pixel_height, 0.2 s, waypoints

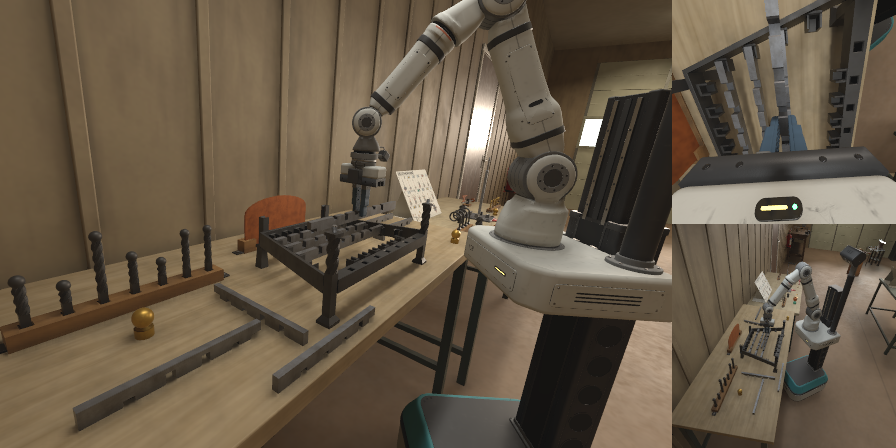R 75 178 813, 1 100 1, 79 0 -61, 12. Base. Camera 329, 2 26 97, 100 -7 0

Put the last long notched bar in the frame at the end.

R362218143499499500488
